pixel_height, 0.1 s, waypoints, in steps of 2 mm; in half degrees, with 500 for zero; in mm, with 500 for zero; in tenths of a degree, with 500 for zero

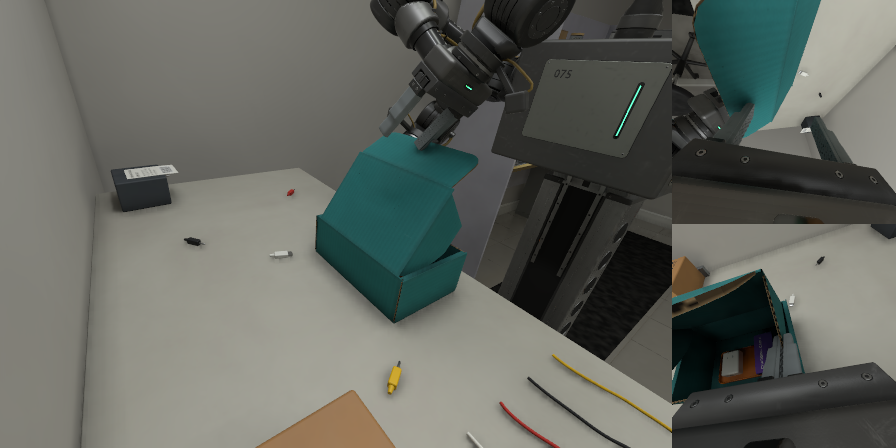R 87 228 601, -68 59 -44, -53 2 84, 2. L 119 96 499, -50 83 25, -79 -32 -53, 80. Base. Camera 1159, 3 47 88, 100 -6 0

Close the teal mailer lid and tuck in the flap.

R369186465501500499498 L404164506501501499501 B500500500
